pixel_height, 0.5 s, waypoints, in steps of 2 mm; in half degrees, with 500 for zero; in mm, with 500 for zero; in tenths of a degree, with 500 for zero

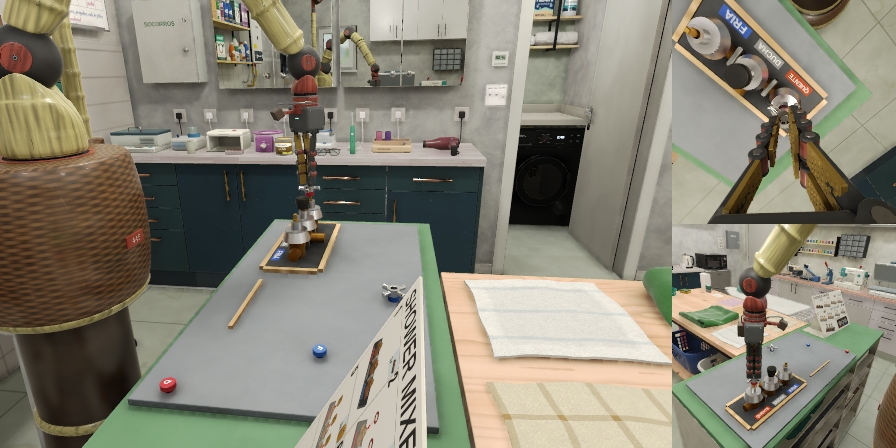R -75 257 1105, 1 100 -1, -60 1 80, 12. Base. Camera 1307, -1 33 94, 100 2 0

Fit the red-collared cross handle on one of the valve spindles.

R306184515500500500500 B500500500
